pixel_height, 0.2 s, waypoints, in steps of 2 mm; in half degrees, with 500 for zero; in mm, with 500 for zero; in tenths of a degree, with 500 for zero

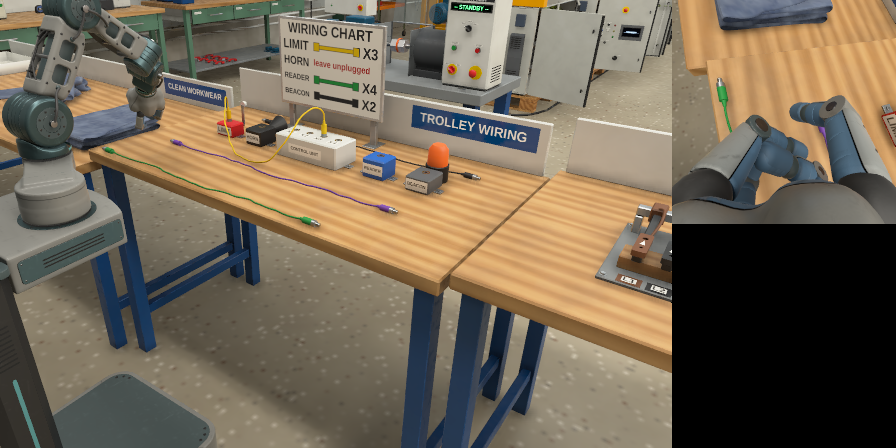R -599 500 1683, -31 72 62, 93 36 6, 0, tips 0 22 127, 22 0 158, 0 -18 95, -22 0 158. Base. Camera 1468, 0 46 89, 100 0 0

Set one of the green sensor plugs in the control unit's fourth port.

R133124476476515525500t500506493i500500500m500494502r500500500 B500500500
